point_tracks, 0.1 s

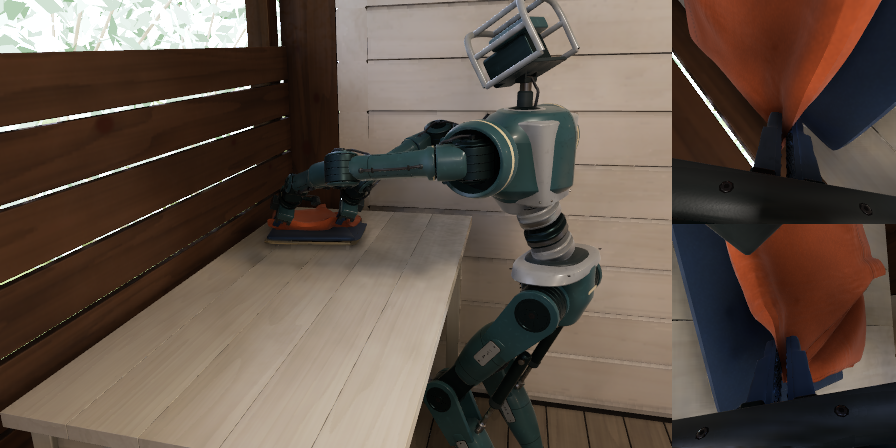R 11 -15 1866, -28 54 80, 6 -82 57, 7. L -187 -9 1879, -37 50 79, -5 83 -55, 7. Base. Camera 1395, -3 -96 -29
0: (350.1, 196.3, 1.771)
1: (338.4, 221.6, 1.859)
2: (338.9, 214.6, 1.874)
10: (287.4, 200.1, 1.784)
11: (275.5, 223.5, 1.871)
12: (276.4, 216.6, 1.886)
base: (0.000, 0.000, 0.000)

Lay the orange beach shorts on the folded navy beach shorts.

0: (349.8, 201.0, 1.758)
1: (338.0, 225.2, 1.849)
2: (338.4, 218.1, 1.863)
10: (286.1, 203.8, 1.773)
11: (274.7, 226.4, 1.862)
12: (275.5, 220.1, 1.875)
